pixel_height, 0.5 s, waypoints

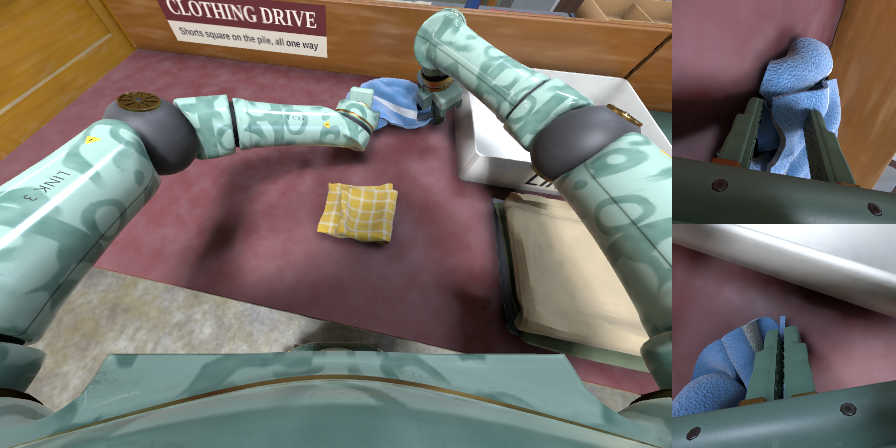R 268 388 522, 39 90 20, 34 6 -94, 3. L 69 371 522, 19 47 86, 12 -88 45, 36. Base. Head 0 62. Camera 405, 0 88 47, 100 0 0

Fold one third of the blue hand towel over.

R437118014499500501499 L363106042500500500526 B500500500
